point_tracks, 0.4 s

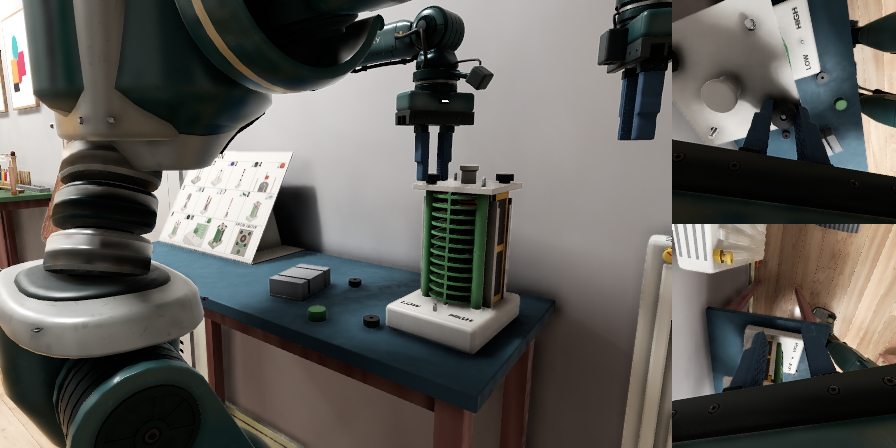R 357 -112 506, 0 98 18, -28 18 -94, 36. L 151 -80 667, 0 98 18, -95 6 -30, 24. Base. Camera 285, 0 -98 -18
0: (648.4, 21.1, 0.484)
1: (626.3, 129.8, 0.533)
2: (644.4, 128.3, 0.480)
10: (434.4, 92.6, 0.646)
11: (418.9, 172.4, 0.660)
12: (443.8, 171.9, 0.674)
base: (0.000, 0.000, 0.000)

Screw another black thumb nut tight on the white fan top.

0: (648.1, 20.9, 0.484)
1: (626.1, 129.6, 0.533)
2: (644.2, 128.0, 0.480)
10: (433.6, 91.8, 0.647)
11: (419.5, 170.9, 0.678)
12: (443.0, 171.4, 0.658)
